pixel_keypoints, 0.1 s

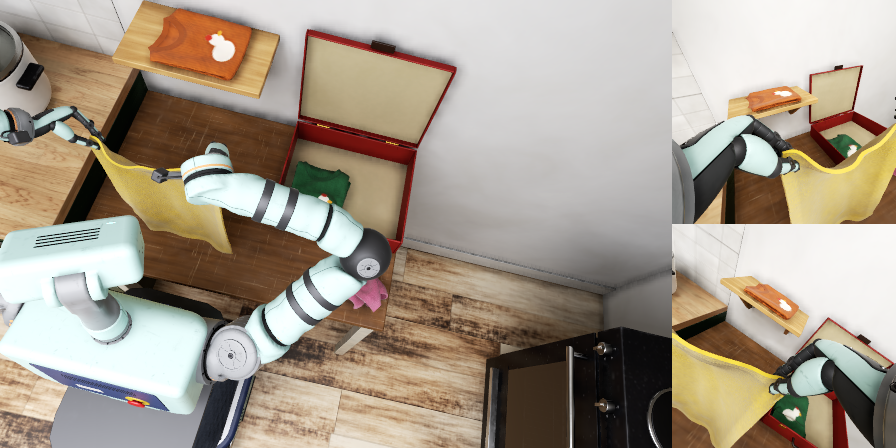R -250 -104 876, -36 31 88, 23 -89 40, 0, tips 13 34 106, 19 45 106, 2 40 106. L -473 -163 870, 53 46 72, -23 89 -40, 0, tips 13 -32 105, 19 -45 106, 3 -42 105. Base. Camera 2036, 12 -38 -92

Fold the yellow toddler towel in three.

R382379500t504536481i496476488m503489493 L200316499t504465481i496524488m501509494 B500500500
